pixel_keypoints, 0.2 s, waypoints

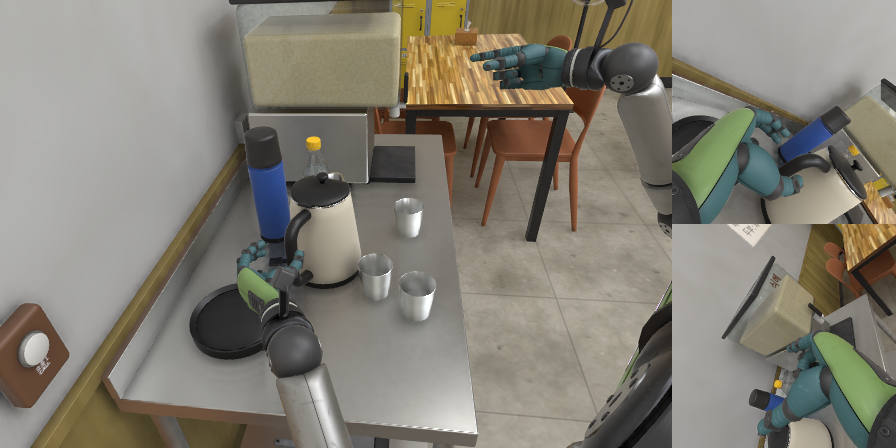R 258 -286 794, -99 5 12, 8 -44 89, 72, tips 15 -12 123, 15 106 124, 6 44 74, -10 40 66, -21 39 60. L -99 50 778, 29 -49 82, 96 13 -26, 55, tips 15 -11 124, 24 -82 126, 6 -82 125, -10 -40 66, -21 -39 60. Camera 1515, -5 -81 -58

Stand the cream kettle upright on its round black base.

R716248500650262503640253497t500500500i500500500m500500500r500500500l500500500 L417608534464550531428541528t500500500i500500500m500500500r500500500l500500501
